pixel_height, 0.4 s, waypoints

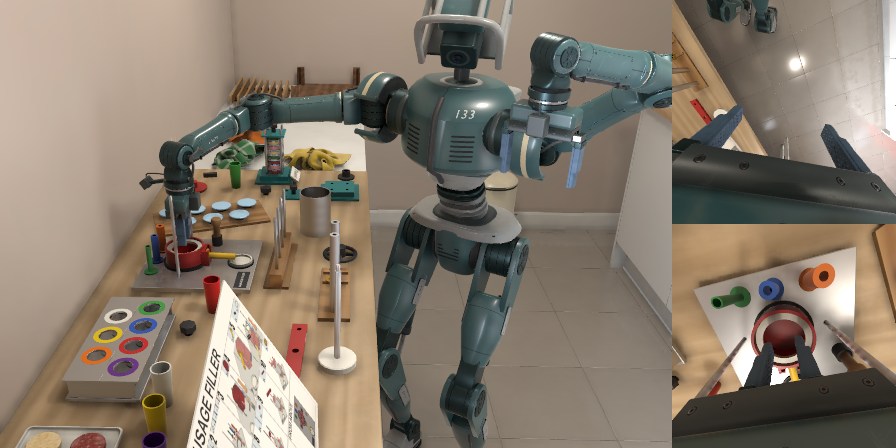R -363 744 1467, -1 100 0, 2 0 100, 30. L 359 437 1121, 0 100 0, 81 0 -59, 110. Base. Camera 826, 0 43 90, 100 -1 0

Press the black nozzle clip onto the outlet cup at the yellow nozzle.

R183191198500491500510 L537172389 B500500500
